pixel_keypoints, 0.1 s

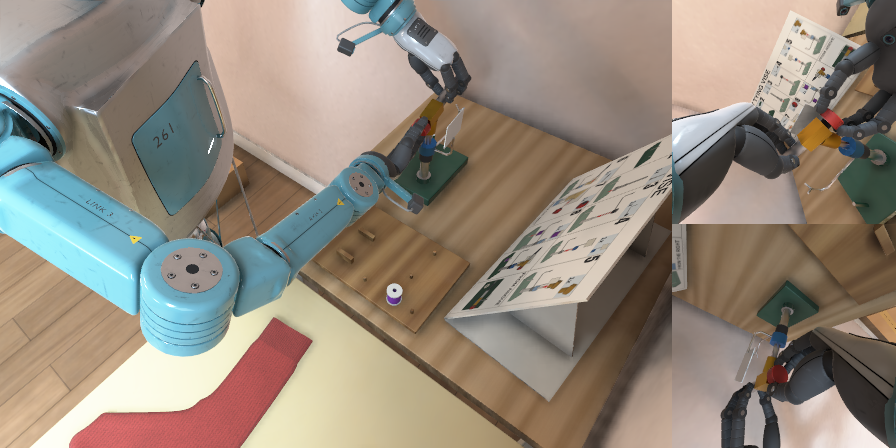R 142 -163 803, 60 -79 16, -3 18 98, 24, tips 15 27 125, 24 66 126, 6 66 126. L 191 -232 810, 44 46 77, -67 -40 62, 12, tips 16 -32 124, 24 -59 126, 6 -59 126. Base. Camera 1507, -7 -60 -79

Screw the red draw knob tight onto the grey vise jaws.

R541438500583354511579362489t503527490i497484495m500486494 L588222501604299496613303505t504482494i498510497m500507497 B500500500
